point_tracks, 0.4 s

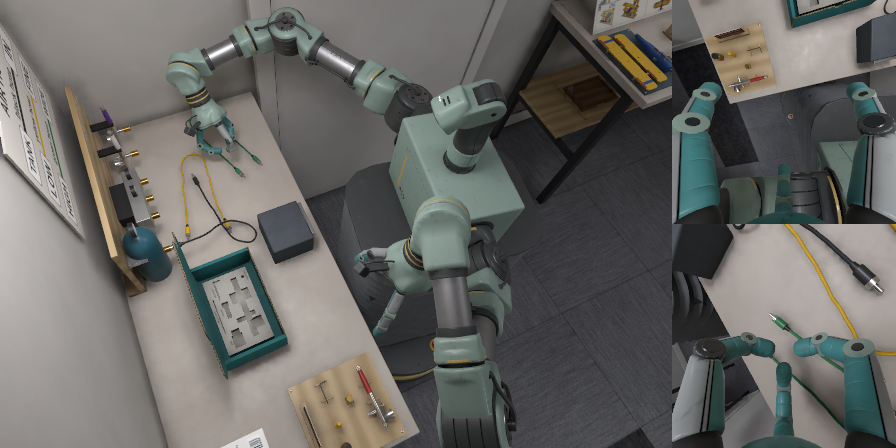R -304 -206 1341, 33 75 57, -61 -29 73, 23, tips 0 -19 133, 17 10 133, -17 10 132. L 100 123 888, -22 50 84, -65 -71 25, 142, tips 0 82 147, 71 -41 147, -71 -41 147. Base. Camera 1166, 6 -47 -88
0: (205.4, 111.3, 1.272)
1: (229.7, 150.7, 1.325)
2: (222.8, 147.9, 1.357)
3: (0.000, -0.019, 0.133)
4: (0.017, 0.010, 0.133)
5: (-0.017, 0.010, 0.132)
10: (412.3, 261.7, 0.787)
11: (360.1, 257.8, 0.908)
12: (420.0, 323.4, 0.867)
13: (0.000, 0.082, 0.147)
14: (0.071, -0.041, 0.147)
15: (-0.071, -0.041, 0.147)
base: (0.000, 0.000, 0.000)

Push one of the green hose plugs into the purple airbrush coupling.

0: (208.2, 117.3, 1.283)
1: (232.2, 156.0, 1.337)
2: (225.2, 153.1, 1.368)
4: (0.018, 0.011, 0.132)
5: (-0.017, 0.009, 0.132)
10: (412.9, 261.3, 0.787)
11: (360.5, 257.5, 0.908)
12: (420.4, 323.1, 0.867)
